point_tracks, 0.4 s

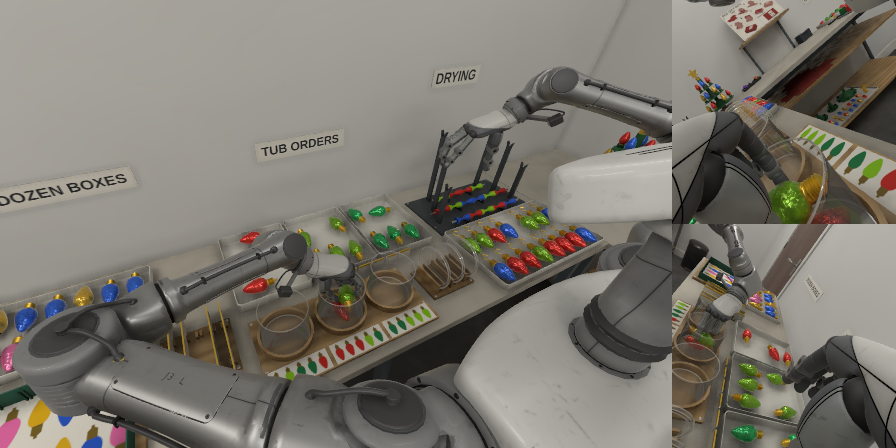R 342 -154 803, -19 78 60, -98 -10 -18, 104, tips 9 -10 133, 25 112 135, 7 113 135, -11 113 131. L 25 178 767, 26 73 64, -95 31 3, 21, tips 14 -25 134, 17 -76 135, 7 -48 68, -11 -46 60. Base. Camera 685, 2 -78 -62
0: (488.6, 118.8, 0.731)
1: (487.5, 167.1, 0.814)
2: (444.5, 160.8, 0.792)
3: (0.009, -0.010, 0.133)
4: (0.025, 0.112, 0.135)
5: (0.007, 0.113, 0.135)
6: (-0.011, 0.113, 0.131)
10: (332.4, 263.5, 0.691)
11: (337.2, 297.0, 0.768)
12: (352.9, 292.0, 0.767)
13: (0.014, -0.025, 0.134)
14: (0.017, -0.076, 0.135)
15: (0.007, -0.048, 0.068)
16: (-0.011, -0.046, 0.060)
base: (0.000, 0.000, 0.000)

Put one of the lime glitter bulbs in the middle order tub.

0: (488.6, 118.7, 0.731)
1: (487.4, 167.1, 0.814)
2: (444.5, 160.8, 0.792)
10: (332.5, 262.9, 0.690)
11: (337.3, 296.5, 0.767)
12: (352.9, 291.6, 0.766)
13: (0.014, -0.024, 0.134)
14: (0.017, -0.077, 0.135)
